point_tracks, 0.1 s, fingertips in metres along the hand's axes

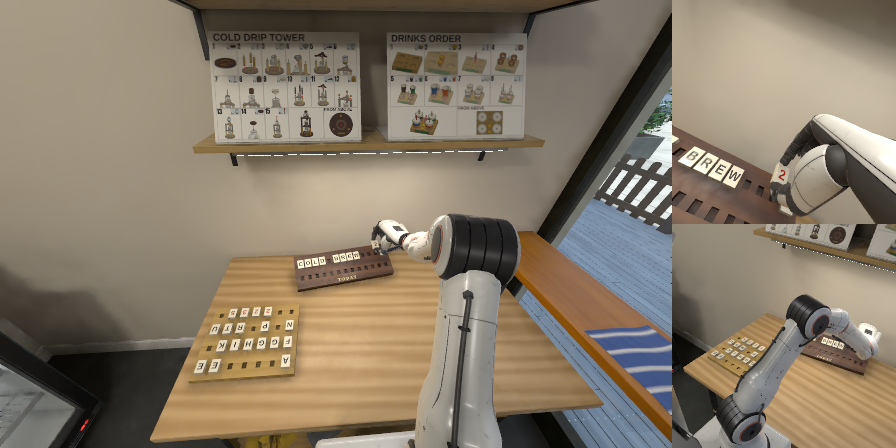R 176 87 1021, -27 49 83, -15 -87 47, 17, tips 20 41 177, 21 94 178, 10 64 89, -14 61 79, -31 59 72. Base. Camera 805, 0 -83 -56
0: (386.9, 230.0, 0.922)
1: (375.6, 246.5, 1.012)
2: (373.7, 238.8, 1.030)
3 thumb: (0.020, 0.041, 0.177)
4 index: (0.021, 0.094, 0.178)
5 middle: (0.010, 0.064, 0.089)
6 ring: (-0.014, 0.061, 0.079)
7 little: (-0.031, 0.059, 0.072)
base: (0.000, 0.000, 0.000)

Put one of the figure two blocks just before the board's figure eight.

0: (384.4, 233.8, 0.941)
1: (377.0, 248.2, 1.039)
2: (375.6, 243.8, 1.049)
3 thumb: (0.021, 0.052, 0.174)
4 index: (0.023, 0.083, 0.175)
6 ring: (-0.015, 0.061, 0.079)
